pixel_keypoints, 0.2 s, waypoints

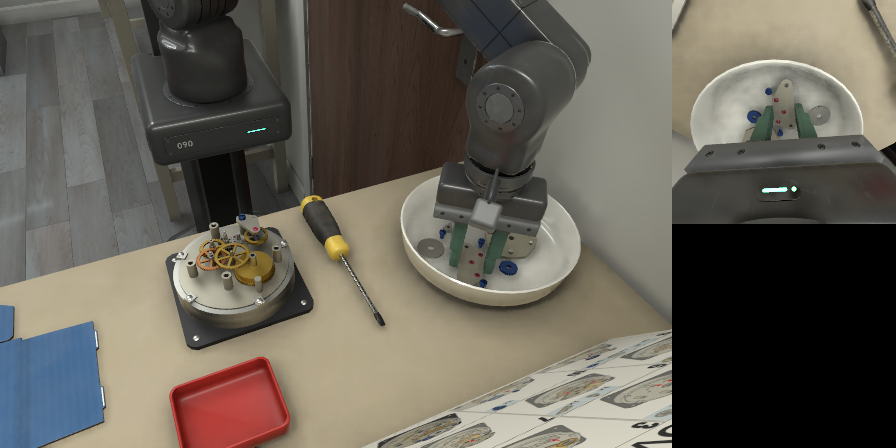R 166 42 636, -1 73 69, -96 -20 19, 30. Camera 485, 1 -73 -69

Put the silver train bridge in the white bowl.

R656435500662558498608541502
